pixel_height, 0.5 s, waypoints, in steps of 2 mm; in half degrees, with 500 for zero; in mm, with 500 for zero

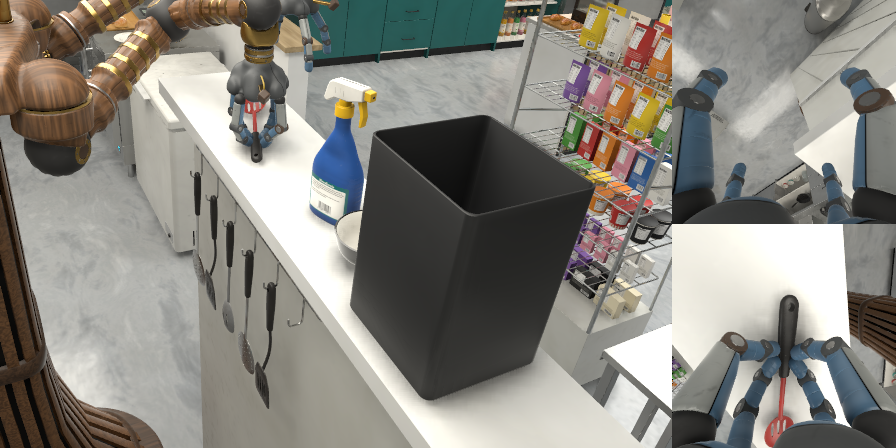R -113 658 1304, 0 100 0, -83 0 56, 18, tips 0 -20 175, 19 7 174, 6 18 174, -14 -6 172. L -66 611 1749, 0 100 0, 47 0 -88, 195, tips 0 110 179, 110 0 179, 0 -110 179, -110 0 179. Camera 2295, 5 55 83, 100 -9 0

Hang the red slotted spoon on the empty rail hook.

R256131826501500500485t500518489i477483484m489475483r521513486 L290050842500500500500
